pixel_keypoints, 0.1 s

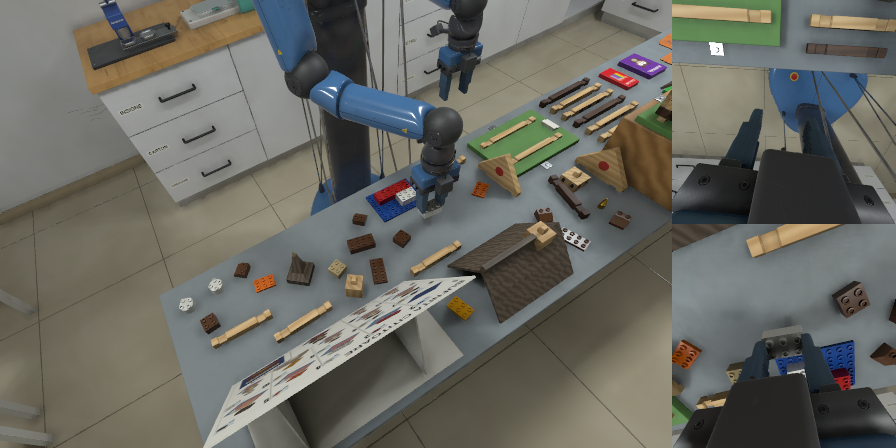R 227 -51 867, 11 59 80, -91 38 -16, 41. L 316 -357 971, 10 59 80, -92 37 -15, 50. Base. Camera 750, -11 -59 -80

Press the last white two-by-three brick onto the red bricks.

R580398497581451495573456501 L623235500604306500627294500 B500500500
